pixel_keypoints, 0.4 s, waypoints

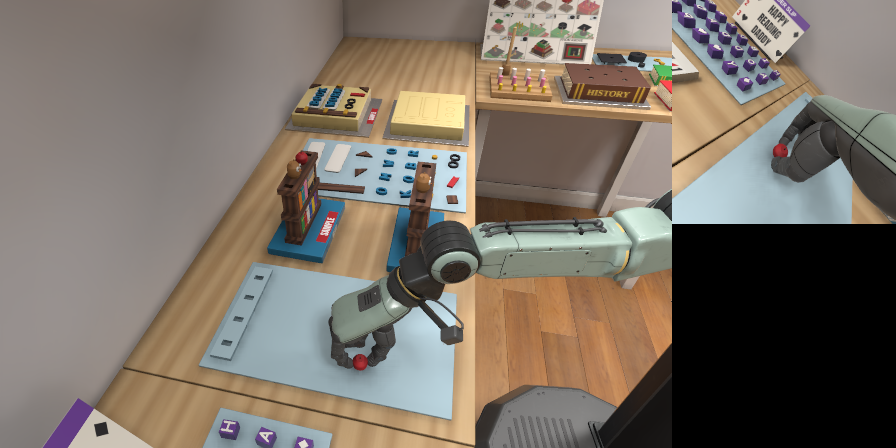R 40 230 735, 2 75 66, -100 5 -3, 9, tips 19 35 148, 21 75 150, 8 52 83, -13 49 73. Camera 690, -3 -75 -66

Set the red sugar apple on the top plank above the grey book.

R533566469537638472525640473t502513497i502489496m500500495r500501496
